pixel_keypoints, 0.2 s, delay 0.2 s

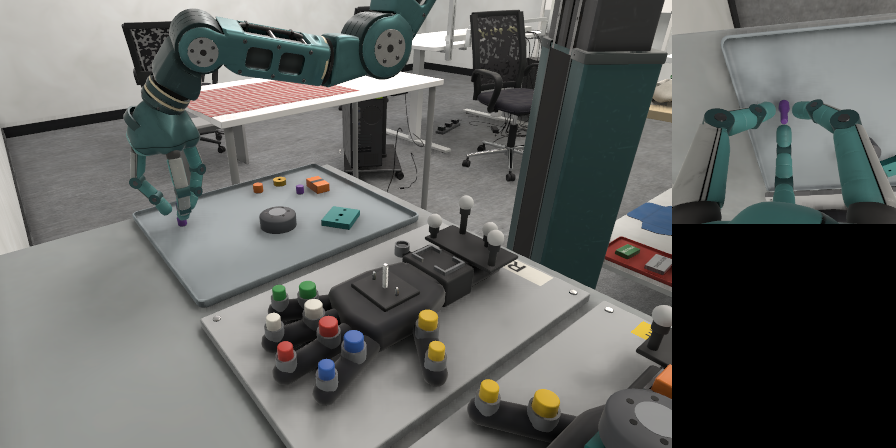R -241 -29 690, 3 88 47, 100 -4 1, 23, tips 0 -20 152, 17 10 152, -17 10 153. Base. Camera 332, -3 -88 -47

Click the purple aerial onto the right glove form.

R328362506331476505356475505t500502500i498499500m502498500 B500500500
